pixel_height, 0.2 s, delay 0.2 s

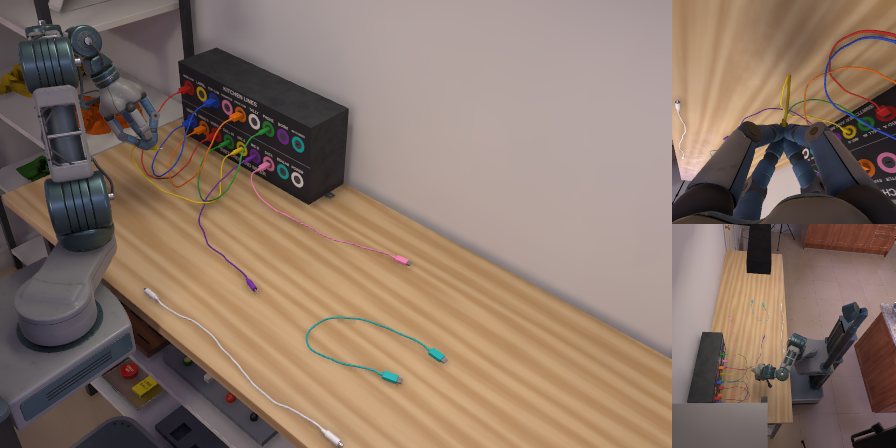R -403 844 1372, 46 88 -8, 72 -33 61, 2, tips 0 -12 159, 12 0 160, 0 8 158, -9 0 158. Base. Camera 1026, 3 62 79, 100 -5 0

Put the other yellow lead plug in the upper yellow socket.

R150124192500465499498t500520488i470500481m500476484r524500484 B500500500
